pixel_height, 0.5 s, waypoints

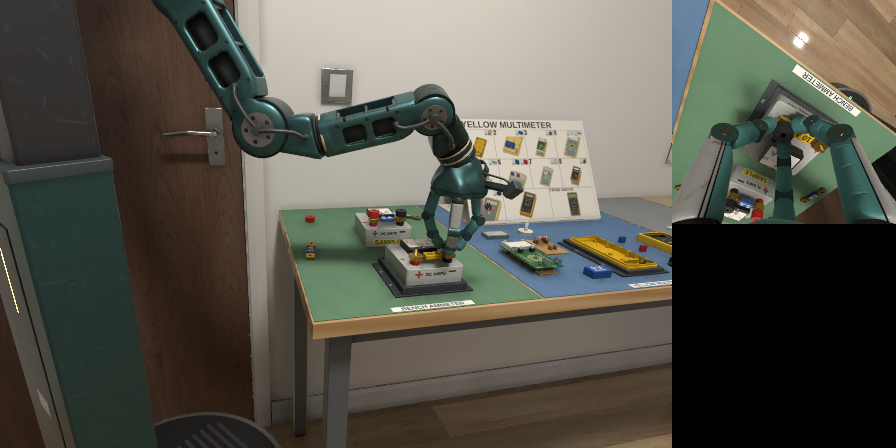R 214 268 651, -1 100 1, -96 0 -28, 20, tips 0 -19 152, 16 9 152, -16 9 152. Base. Camera 352, 1 34 94, 100 -3 0

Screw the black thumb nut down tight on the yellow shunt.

R449242084499518499508t500496500i503502499m497502499 B500500500
